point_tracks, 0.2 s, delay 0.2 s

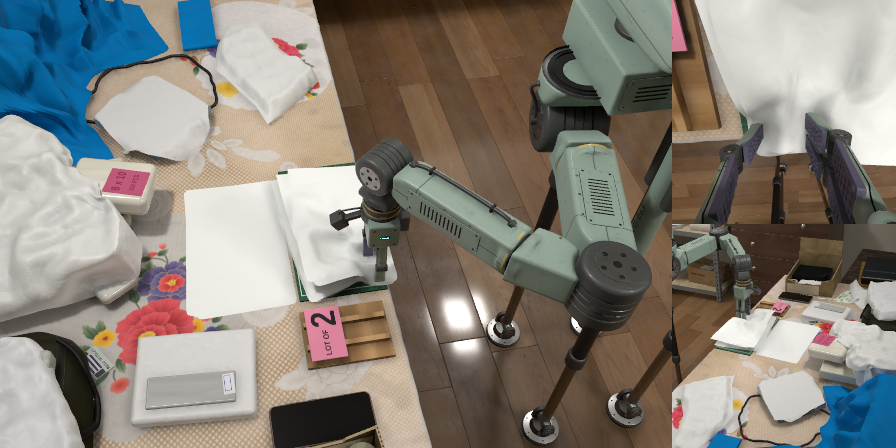R 75 67 1276, 0 63 78, -10 -77 63, 51. Camera 1053, 0 -64 -77
0: (379.7, 217.6, 1.183)
1: (379.2, 275.8, 1.254)
2: (373.7, 244.4, 1.298)

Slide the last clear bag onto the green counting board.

0: (379.2, 211.6, 1.169)
1: (378.9, 270.8, 1.240)
2: (373.3, 239.3, 1.285)
